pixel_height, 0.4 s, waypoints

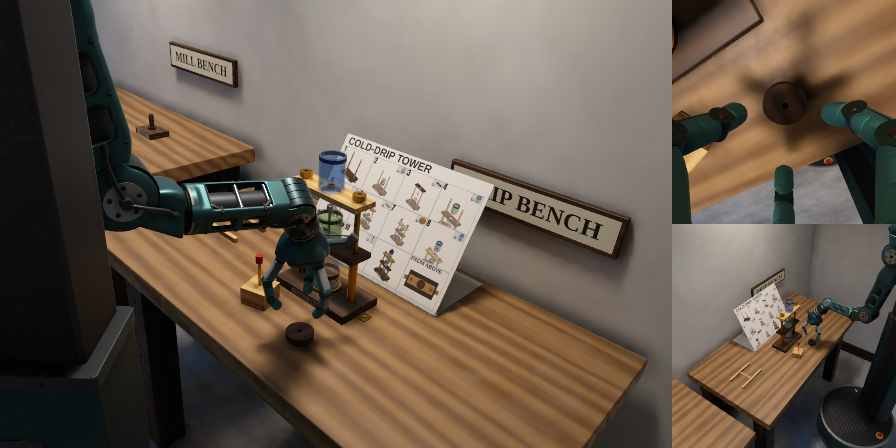R -31 596 849, 0 100 -1, -25 -1 -97, 71, tips 0 -44 152, 38 22 153, -38 22 152. Base. Camera 687, 3 45 89, 100 -6 0

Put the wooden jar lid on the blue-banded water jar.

R299329020500500499499t500501500i500500500m500500500 B500500500
